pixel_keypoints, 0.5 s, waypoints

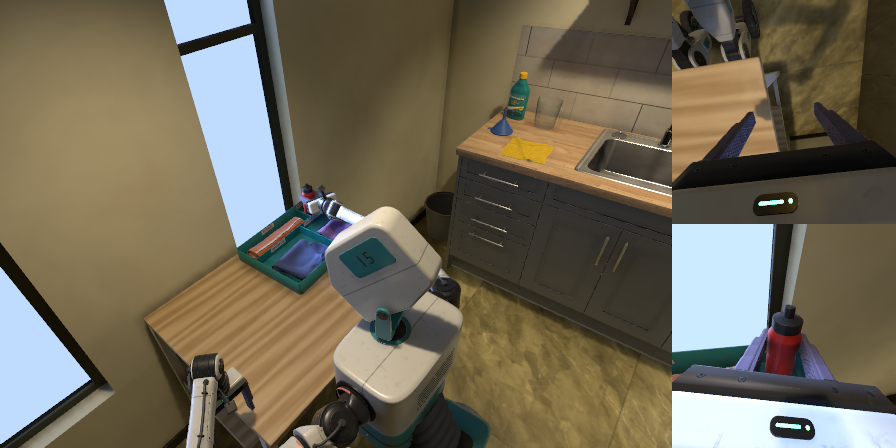R -129 -129 1836, -49 -28 82, 85 -38 38, 54. L -280 537 1102, 8 78 62, -66 51 -56, 110. Base. Camera 1132, -7 -78 -62

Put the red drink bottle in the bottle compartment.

R483466501465460503477454500 L386759500377821500415766500 B500500500
